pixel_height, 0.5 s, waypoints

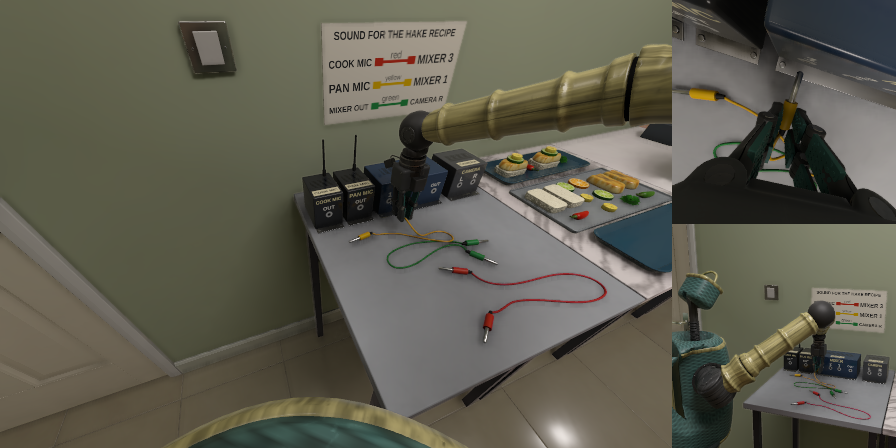R 193 443 578, 1 100 -2, 94 0 35, 14. Camera 505, 0 65 76, 100 0 0

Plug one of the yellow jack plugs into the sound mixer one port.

R399208061500500500486
